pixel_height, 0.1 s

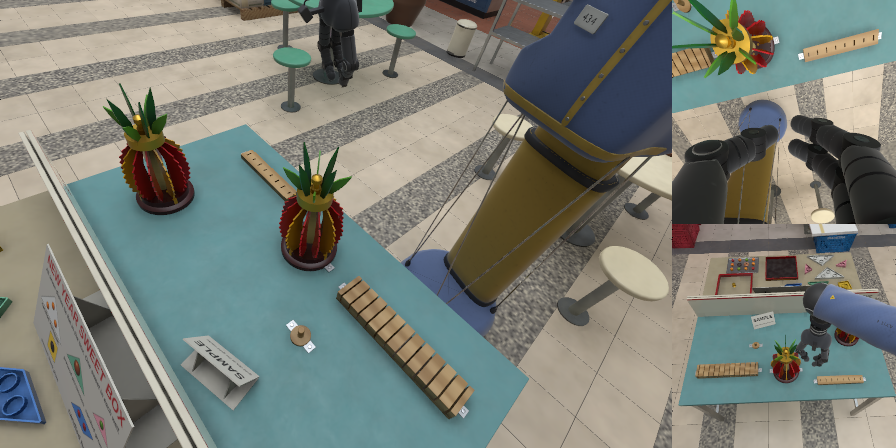R 56 350 759, 16 98 7, -42 1 91, 12, tips 0 -18 176, 15 17 178, -15 16 178. Base. Camera 813, 10 76 65, 99 -13 0

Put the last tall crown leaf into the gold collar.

R339074462501500500501t500500500i500500500m500500500 B500500499
